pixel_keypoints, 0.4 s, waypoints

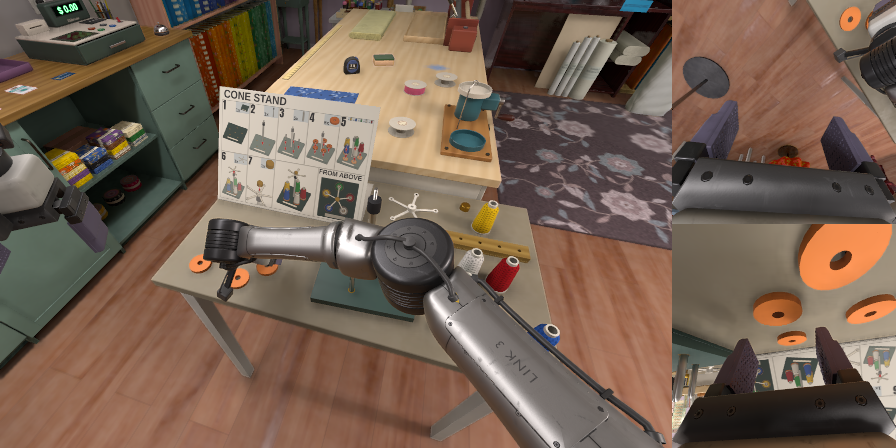R -168 67 696, 15 20 97, -96 -20 19, 66. L -340 26 347, 0 68 73, 94 -25 23, 94. Base. Head -20 47. Camera 606, 0 -68 -73

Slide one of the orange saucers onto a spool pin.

R409545539447558533415547532 L127404499 B500500500 E501500
